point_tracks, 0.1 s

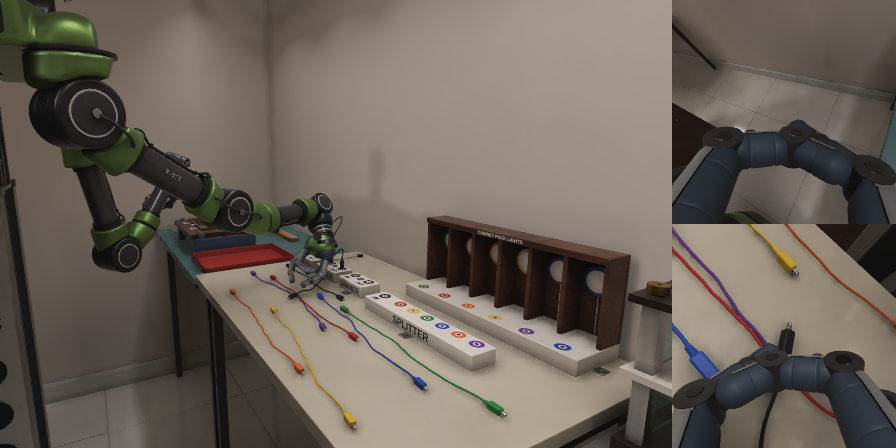R -96 156 1231, -45 78 -44, -89 -41 20, 0, tips 0 -11 146, 12 -22 97, -12 25 147. L -660 -60 1605, -77 51 38, 56 24 79, 0, tips 0 11 145, 12 21 98, -12 -25 146. Base. Camera 419, 0 -98 -19
0: (320.5, 244.7, 1.283)
1: (303.4, 281.0, 1.229)
2: (297.1, 277.9, 1.233)
3: (0.000, -0.011, 0.146)
4: (0.012, -0.022, 0.097)
5: (-0.012, 0.025, 0.147)
10: (173.0, 188.1, 1.560)
11: (154.4, 207.0, 1.613)
12: (149.5, 205.5, 1.597)
13: (0.000, 0.011, 0.145)
14: (0.012, 0.021, 0.098)
15: (-0.012, -0.025, 0.146)
base: (0.000, 0.000, 0.000)

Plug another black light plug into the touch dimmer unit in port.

0: (317.3, 251.3, 1.275)
1: (300.4, 288.2, 1.219)
2: (293.9, 285.1, 1.223)
5: (-0.012, 0.025, 0.146)
13: (0.000, 0.010, 0.146)
14: (0.012, 0.022, 0.098)
15: (-0.012, -0.024, 0.147)
